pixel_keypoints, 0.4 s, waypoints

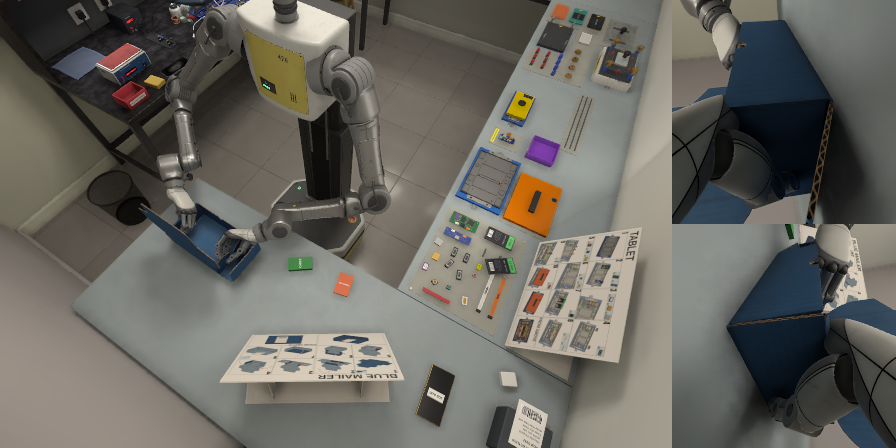R -565 17 1214, -32 89 33, 80 44 -41, 6, tips 17 42 132, 24 63 134, 7 65 135, -11 68 131. L -380 120 1141, -52 85 10, 84 53 -12, 0, tips 17 -42 134, 24 -54 135, 5 -57 135, -11 -60 131. Base. Camera 1092, 0 -49 -87

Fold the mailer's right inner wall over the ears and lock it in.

R356465520347507511349510515t500507498i500498499m500494498r500498500 L408509508393555503388551503t503471487i497515493m500510495r500505498 B501500500
